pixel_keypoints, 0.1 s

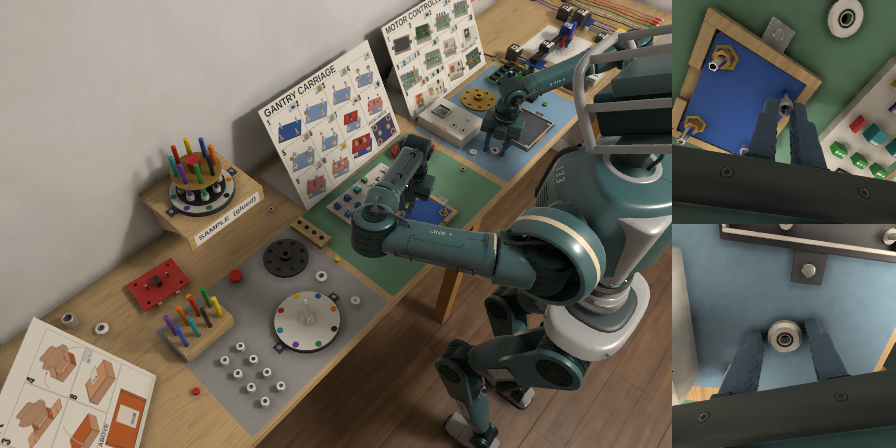R 474 -222 1560, 0 62 78, 92 31 -25, 40. L 184 -44 1369, -1 62 78, -92 -32 24, 13. Base. Camera 1946, 0 -62 -78

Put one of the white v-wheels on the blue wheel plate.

R666342501653387498659390504 L574429504565474502572478505 B500500500
